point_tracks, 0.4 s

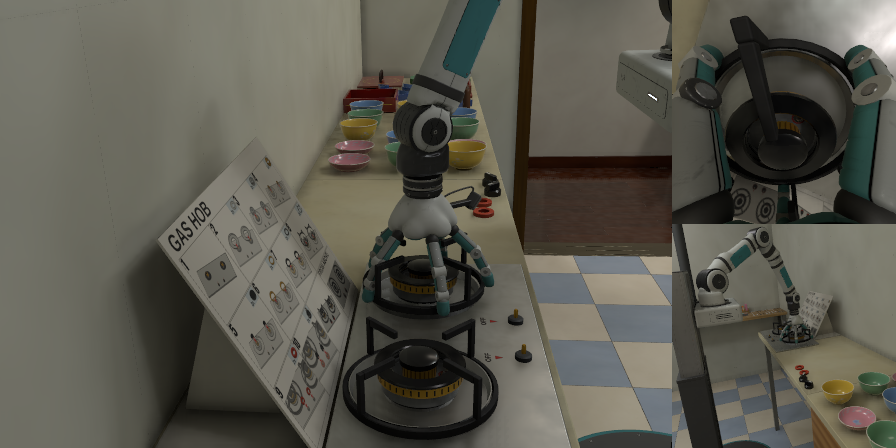R 138 92 1119, 5 94 35, -43 34 -84, 158, tips 0 -102 139, 96 -31 139, 59 81 140, -59 81 140, -96 -31 139. Base. Camera 521, -4 -93 -35
0: (421.7, 210.1, 1.076)
1: (439.0, 259.9, 1.193)
2: (402.2, 305.6, 1.044)
3: (0.000, -0.102, 0.139)
4: (0.096, -0.031, 0.139)
5: (0.059, 0.081, 0.140)
6: (-0.059, 0.081, 0.140)
7: (-0.096, -0.031, 0.139)
base: (0.000, 0.000, 0.000)

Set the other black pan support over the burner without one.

0: (421.6, 209.0, 1.078)
1: (439.4, 258.9, 1.194)
2: (401.8, 304.3, 1.046)
3: (0.000, -0.078, 0.148)
4: (0.061, -0.022, 0.150)
5: (0.038, 0.054, 0.150)
6: (-0.038, 0.052, 0.150)
7: (-0.065, -0.022, 0.150)
